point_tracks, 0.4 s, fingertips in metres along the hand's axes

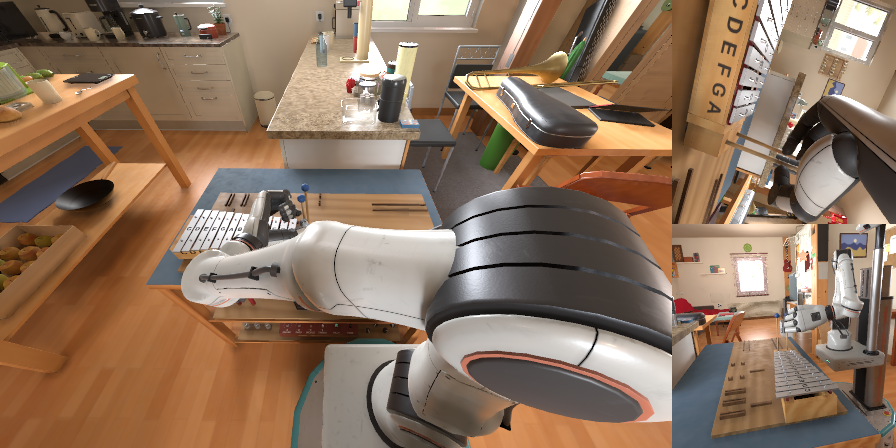R -87 -22 626, 78 -18 60, -55 -65 52, 8, tips 24 46 155, 25 88 157, 9 62 105, -14 57 94, -30 56 85. Base. Head 0 48. Camera 1349, 0 -67 -74
0: (261.9, 222.9, 0.554)
1: (306.1, 218.4, 0.619)
2: (301.4, 212.1, 0.633)
3 thumb: (0.024, 0.046, 0.155)
4 index: (0.025, 0.088, 0.157)
5 middle: (0.009, 0.062, 0.105)
6 ring: (-0.014, 0.057, 0.094)
7 little: (-0.030, 0.056, 0.085)
base: (0.000, 0.000, 0.000)
head: (0.001, 0.836)

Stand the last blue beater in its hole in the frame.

0: (248.0, 228.0, 0.538)
1: (295.0, 222.8, 0.603)
2: (290.3, 216.2, 0.618)
3 thumb: (0.024, 0.045, 0.155)
4 index: (0.025, 0.087, 0.157)
6 ring: (-0.014, 0.057, 0.093)
head: (0.003, 0.837)
